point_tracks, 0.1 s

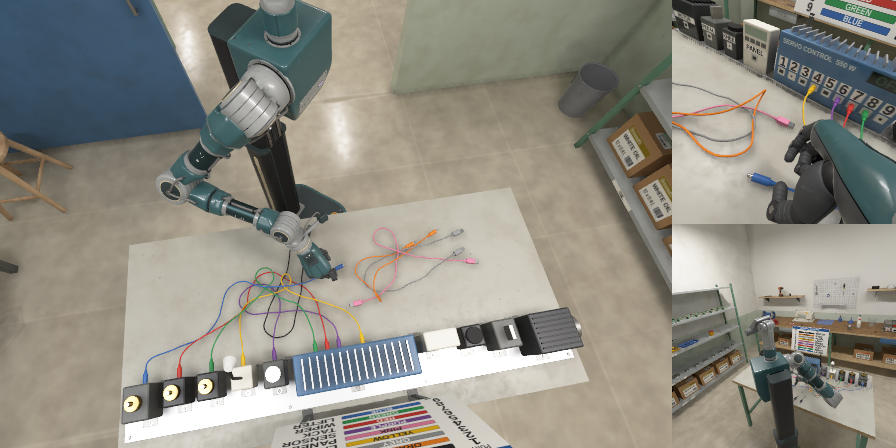R -13 131 1121, 37 21 91, 40 84 -36, 15, tips 17 25 107, 17 67 108, 7 43 74, -10 41 66, -21 39 59. Base. Camera 1142, 1 -39 -92
0: (315.1, 260.2, 1.012)
1: (328.8, 259.7, 1.127)
2: (333.2, 269.4, 1.115)
3: (0.017, 0.025, 0.107)
4: (0.017, 0.067, 0.108)
5: (0.007, 0.043, 0.074)
6: (-0.010, 0.041, 0.066)
7: (-0.021, 0.039, 0.059)
base: (0.000, 0.000, 0.000)

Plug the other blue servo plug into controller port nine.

0: (319.3, 262.8, 1.036)
1: (331.6, 261.4, 1.151)
2: (336.4, 270.2, 1.140)
3: (0.018, 0.026, 0.106)
4: (0.018, 0.063, 0.107)
5: (0.007, 0.044, 0.074)
6: (-0.010, 0.041, 0.065)
